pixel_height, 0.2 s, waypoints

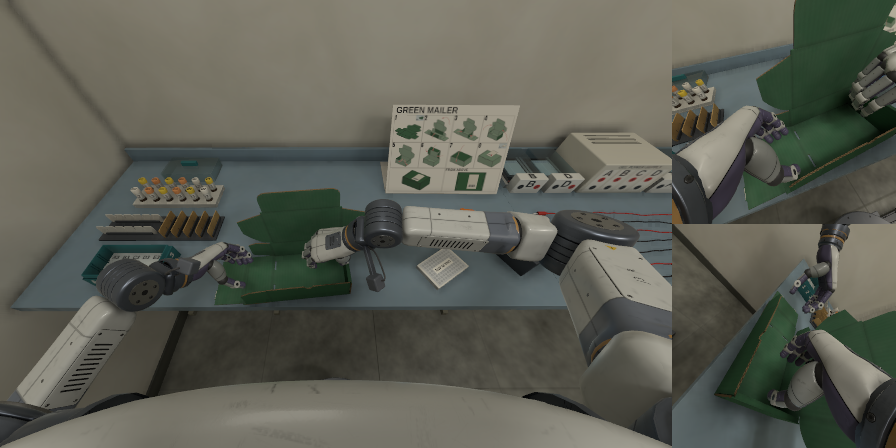R -20 533 292, -1 97 22, -100 0 -3, 55, tips 15 12 125, 21 82 126, 4 82 125, -13 83 122, -27 84 109. L -228 531 267, 50 86 0, 0 0 -100, 50, tips 15 -14 124, 21 -79 125, 4 -79 125, -12 -80 122, -28 -82 109. Base. Head 0 52. Camera 636, 0 79 62, 100 0 0

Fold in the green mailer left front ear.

R322262086494501500510t500494500i500505500m500506500r500506500l500505500 L243270104500500500501t500500500i500500500m500500500r500500500l500500500 B500500500 E499500
